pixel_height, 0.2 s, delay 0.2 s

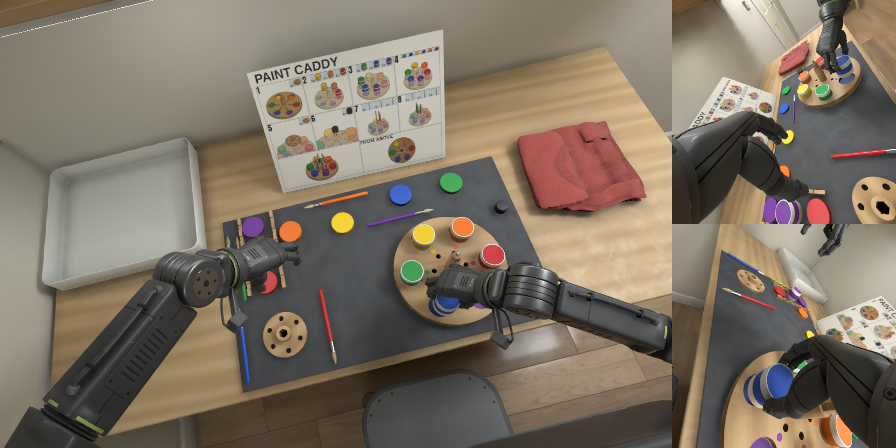R 145 799 179, 0 100 0, -89 0 45, 41, tips 13 11 105, 20 64 105, 5 64 105, -8 35 47, -18 35 43. L -167 682 204, 0 100 0, -74 0 -68, 61, tips 13 -2 105, 20 -76 105, 5 -76 105, -8 -34 55, -18 -33 50. Base. Camera 894, -8 91 40, 100 9 0

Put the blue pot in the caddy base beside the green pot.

R443299084500500500485t501520497i499491498m500490498r499501499l500501499 L278272212500500500501t500501500m500500500l500500499 B500500500
